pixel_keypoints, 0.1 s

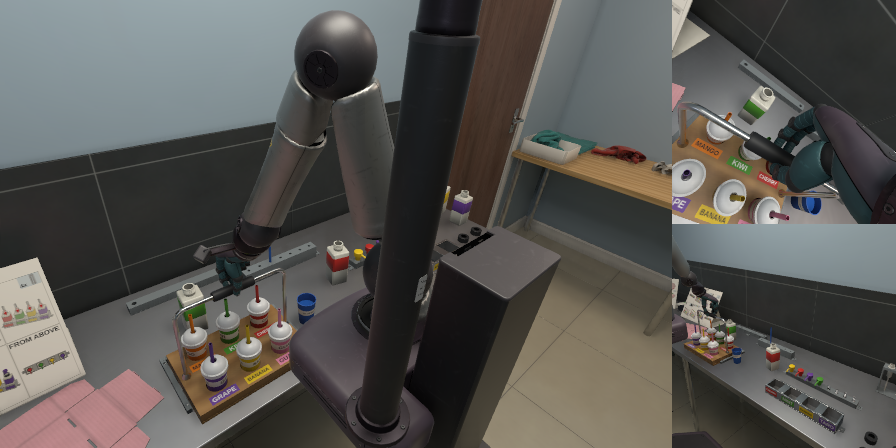R -235 141 880, -5 87 50, -63 -41 65, 19, tips 15 28 124, 23 62 125, 6 62 125, -10 42 56, -22 42 51. Base. Camera 828, 5 -85 -52

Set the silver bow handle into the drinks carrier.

R391528500400602498392586503t500498500i500502500m500502500r500500501l501499501 B500500500
